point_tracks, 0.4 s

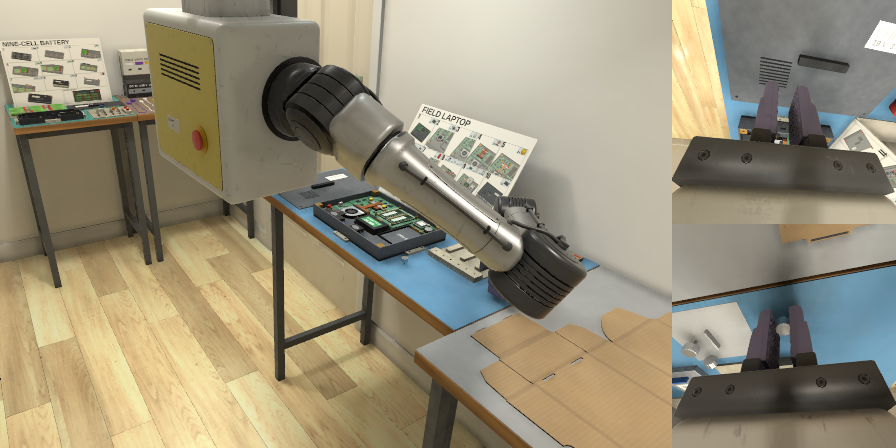R 351 138 1117, -2 91 42, -84 22 -51, 14. L -94 -213 1572, -3 90 44, 83 -22 51, 15. Base. Camera 624, 3 -90 -44
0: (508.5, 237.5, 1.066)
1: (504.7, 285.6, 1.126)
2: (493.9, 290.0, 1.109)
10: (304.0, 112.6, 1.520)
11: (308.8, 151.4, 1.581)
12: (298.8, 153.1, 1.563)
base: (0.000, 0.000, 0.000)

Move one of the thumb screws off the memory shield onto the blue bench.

0: (508.4, 237.5, 1.067)
1: (506.1, 284.9, 1.129)
2: (492.1, 290.6, 1.106)
10: (304.0, 112.6, 1.520)
11: (308.8, 151.3, 1.581)
12: (298.8, 153.1, 1.563)
